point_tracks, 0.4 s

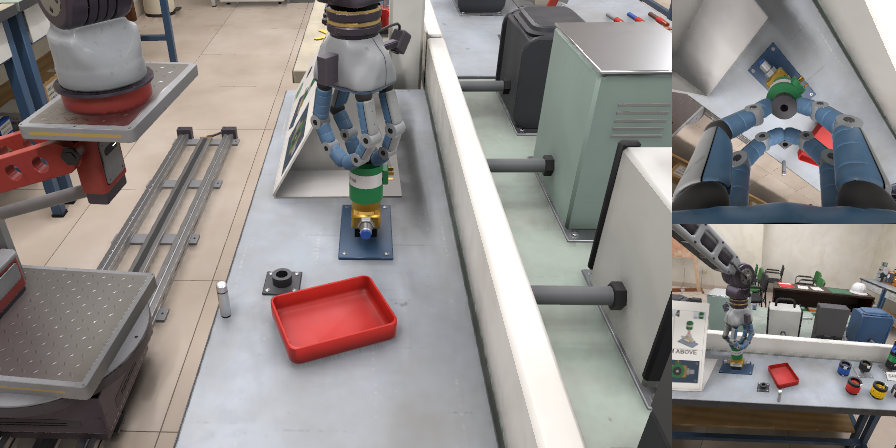R 24 -85 754, 3 84 54, 72 35 -59, 21, tips 18 -18 146, 18 19 147, -18 6 142, -18 -6 142. Base. Camera 463, -2 -84 -54
0: (353.5, 57.4, 0.690)
1: (342.6, 148.9, 0.766)
2: (367.3, 158.5, 0.742)
3: (0.018, -0.018, 0.146)
4: (0.018, 0.019, 0.147)
5: (-0.018, 0.006, 0.142)
6: (-0.018, -0.006, 0.142)
base: (0.000, 0.000, 0.000)

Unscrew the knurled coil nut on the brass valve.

0: (367.5, 58.0, 0.686)
1: (356.6, 155.7, 0.749)
2: (377.7, 153.6, 0.752)
3: (0.018, -0.004, 0.140)
4: (0.019, -0.003, 0.137)
5: (-0.018, -0.001, 0.138)
6: (-0.018, 0.001, 0.138)
